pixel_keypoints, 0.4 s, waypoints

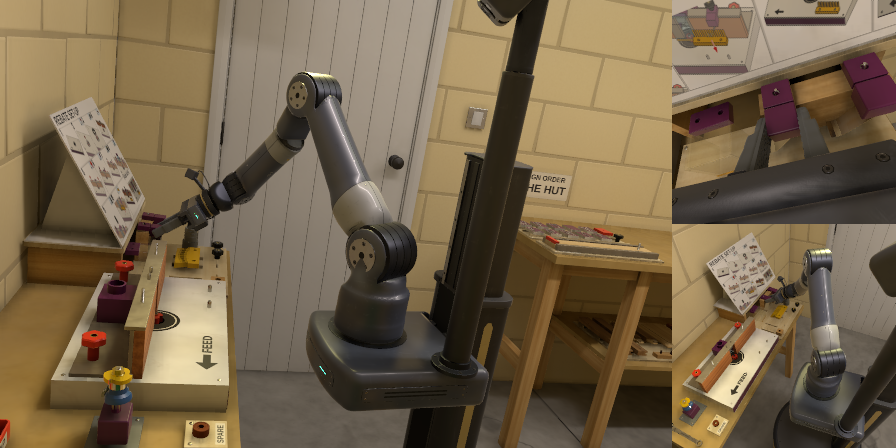R -438 14 1485, -88 47 -3, -18 -28 94, 31. Base. Camera 542, 15 -95 -26

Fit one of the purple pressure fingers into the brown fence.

R368460495325496505326492486
